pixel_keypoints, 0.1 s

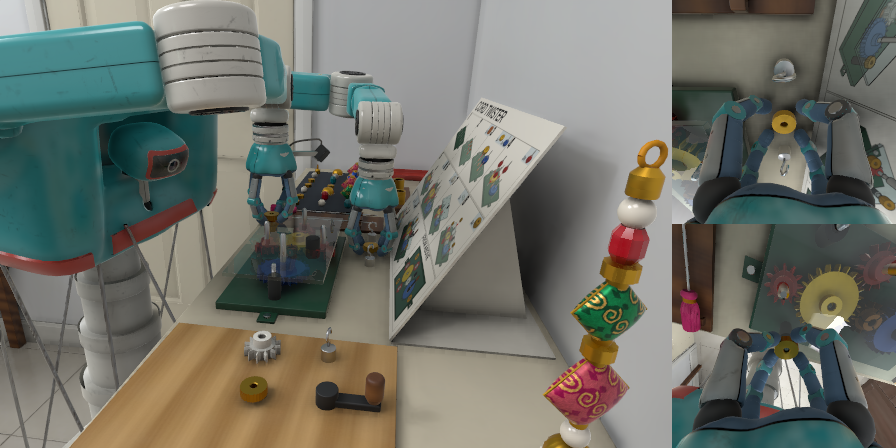R -112 -18 771, -3 94 35, -53 28 -80, 26, tips 0 -15 121, 19 0 123, 0 24 124, -17 0 123. L 62 37 781, -3 94 34, 78 -19 59, 39, tips 0 27 123, 26 0 123, 0 -26 123, -26 0 123. Base. Camera 314, 3 -94 -34

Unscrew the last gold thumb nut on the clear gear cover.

R432384497448482489420488505t500499499i502500499m500503499r498500499 L538432499546524501520536497t500499500i500500500m500500500r500500500 B500500500
